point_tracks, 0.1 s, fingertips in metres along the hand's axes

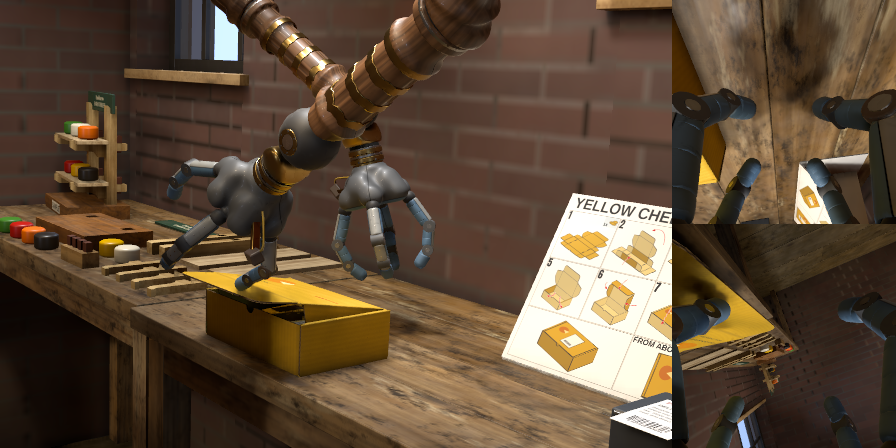R -190 19 1425, -55 46 70, -60 -80 5, 150, tips 0 -85 179, 85 0 179, 0 85 179, -85 0 179. L 94 72 1656, 21 98 5, 16 -8 98, 86, tips 0 53 179, 52 0 179, 0 -52 178, -52 0 178. Base. Camera 452, 4 -99 -16
0: (247.9, 197.5, 1.341)
1: (242.4, 280.5, 1.421)
2: (175.8, 190.6, 1.429)
3 thumb: (0.000, -0.085, 0.179)
4 index: (0.085, 0.000, 0.179)
5 middle: (0.000, 0.085, 0.179)
6 ring: (-0.085, 0.000, 0.179)
10: (374.3, 196.9, 1.650)
11: (391.9, 260.2, 1.708)
12: (385.6, 267.6, 1.604)
13 thumb: (0.000, 0.053, 0.179)
14 index: (0.052, 0.000, 0.179)
15 middle: (0.000, -0.052, 0.178)
16 ring: (-0.052, 0.000, 0.178)
base: (0.000, 0.000, 0.000)

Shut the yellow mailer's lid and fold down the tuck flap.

0: (247.9, 197.5, 1.341)
1: (242.5, 280.7, 1.421)
2: (175.6, 190.4, 1.429)
10: (374.3, 196.8, 1.650)
11: (392.7, 259.1, 1.723)
12: (384.5, 268.8, 1.588)
13 thumb: (0.000, 0.071, 0.179)
14 index: (0.071, 0.000, 0.179)
15 middle: (0.000, -0.071, 0.178)
16 ring: (-0.071, 0.000, 0.178)
